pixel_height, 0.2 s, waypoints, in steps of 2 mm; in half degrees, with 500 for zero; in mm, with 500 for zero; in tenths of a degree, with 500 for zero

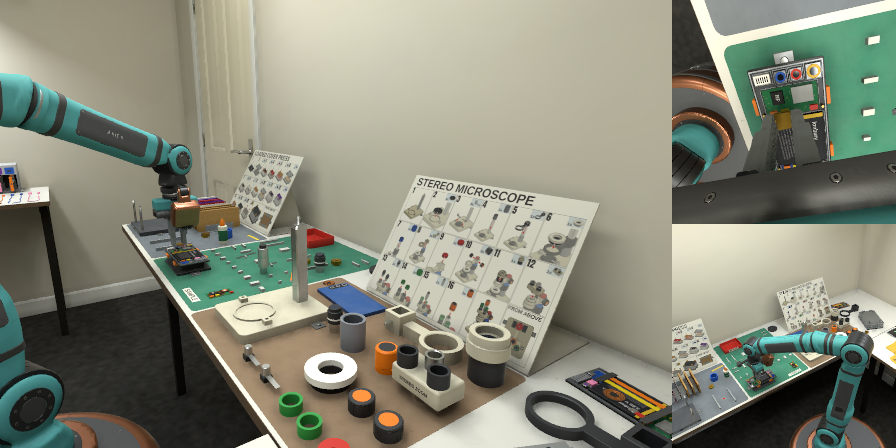R -439 335 1141, 0 100 -1, 81 1 58, 16. Base. Camera 1182, 0 24 97, 100 0 0

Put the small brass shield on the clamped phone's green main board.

R175239423501503501498 B500500500
